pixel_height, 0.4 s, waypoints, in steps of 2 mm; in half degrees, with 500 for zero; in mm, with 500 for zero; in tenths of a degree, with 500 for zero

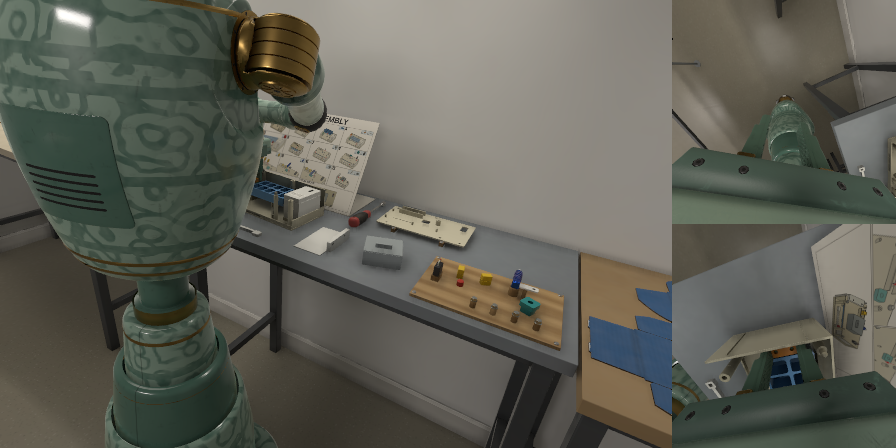R -230 399 1173, 1 100 0, 57 0 82, 33. L -631 309 1031, 0 100 0, 93 0 38, 38. Base. Camera 1332, 3 42 91, 100 -7 0

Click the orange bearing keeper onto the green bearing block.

R253176468500500500514 L093151512 B500500500
